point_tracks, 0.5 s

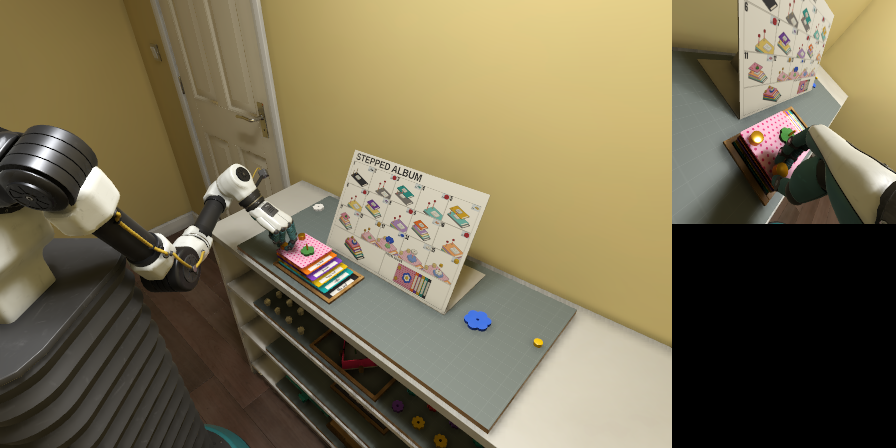R -148 57 1150, 9 83 56, 91 17 -39, 12, tips 15 33 124, 24 60 125, 6 61 125, -10 42 56, -22 41 51. Base. Camera 1558, -8 -83 -56
0: (275.7, 207.0, 1.084)
1: (277.9, 241.9, 1.157)
2: (287.7, 244.1, 1.144)
3: (0.015, 0.033, 0.124)
4: (0.024, 0.060, 0.125)
5: (0.006, 0.061, 0.125)
6: (-0.010, 0.042, 0.056)
7: (-0.022, 0.041, 0.051)
base: (0.000, 0.000, 0.000)

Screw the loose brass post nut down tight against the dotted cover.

0: (275.6, 206.9, 1.083)
1: (279.6, 242.4, 1.153)
2: (285.7, 243.7, 1.145)
3: (0.016, 0.050, 0.119)
4: (0.022, 0.051, 0.122)
5: (0.006, 0.052, 0.122)
6: (-0.011, 0.042, 0.056)
